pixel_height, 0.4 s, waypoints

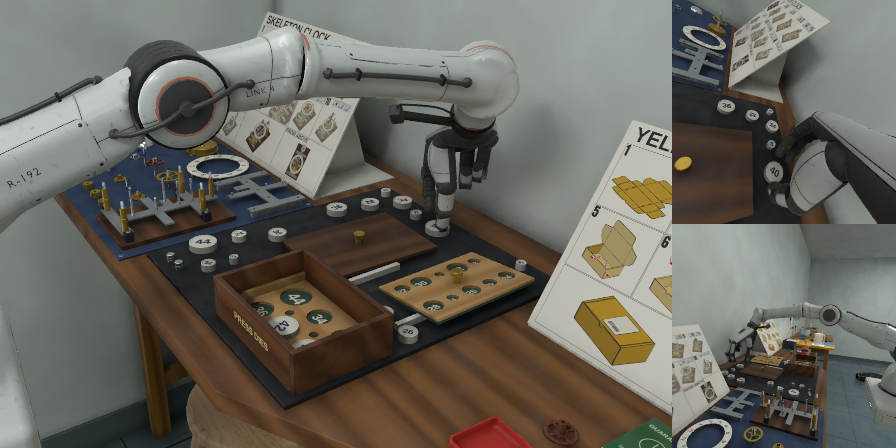R 177 506 1054, 0 100 0, 1 0 100, 45, tips 21 34 176, 34 99 178, 9 100 178, -14 57 94, -30 55 85. Base. Camera 555, 0 45 89, 100 -1 0

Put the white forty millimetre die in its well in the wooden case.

R436221027500500500501t500500500i500501500r500500500l500500499 B500500500
